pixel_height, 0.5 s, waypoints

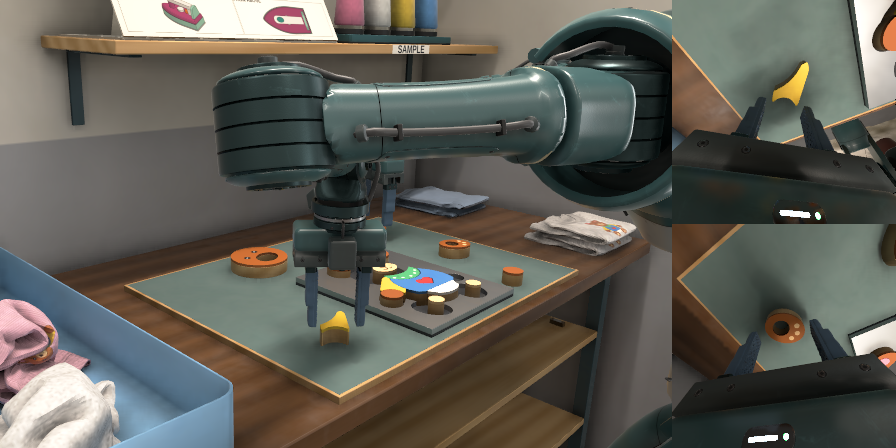R 89 345 1273, 0 100 0, 51 0 -86, 69. L 11 347 786, 0 100 0, 99 0 11, 50. Base. Camera 401, 1 28 96, 100 -3 0

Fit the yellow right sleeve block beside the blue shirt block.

R375214056500500500500 L335329034500500500484 B500500500
